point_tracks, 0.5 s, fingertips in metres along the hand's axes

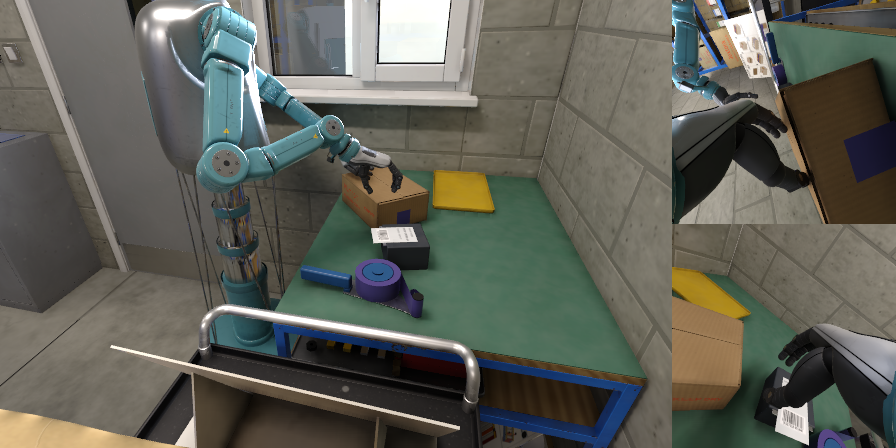R 126 -100 1017, 24 77 59, 97 -14 -21, 50, tips 15 14 124, 22 79 125, 4 79 126. L 113 -180 1271, 88 48 3, 21 -43 88, 70, tips 15 -3 124, 21 -88 126, 4 -89 125. Base. Camera 1409, -3 -87 -49
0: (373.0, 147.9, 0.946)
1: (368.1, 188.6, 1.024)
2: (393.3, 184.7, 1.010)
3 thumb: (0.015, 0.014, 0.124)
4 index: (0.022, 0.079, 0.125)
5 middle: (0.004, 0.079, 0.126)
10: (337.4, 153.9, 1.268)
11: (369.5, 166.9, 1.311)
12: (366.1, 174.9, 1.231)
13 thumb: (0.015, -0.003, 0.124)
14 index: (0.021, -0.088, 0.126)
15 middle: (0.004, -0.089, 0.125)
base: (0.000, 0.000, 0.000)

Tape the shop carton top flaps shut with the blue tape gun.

0: (373.6, 148.2, 0.946)
1: (368.6, 188.9, 1.025)
2: (393.8, 184.9, 1.010)
4 index: (0.021, 0.079, 0.125)
5 middle: (0.004, 0.079, 0.125)
10: (339.7, 157.7, 1.251)
11: (371.6, 171.6, 1.290)
12: (369.4, 178.4, 1.223)
13 thumb: (0.026, -0.009, 0.124)
14 index: (0.022, -0.085, 0.126)
base: (0.006, 0.030, -0.021)
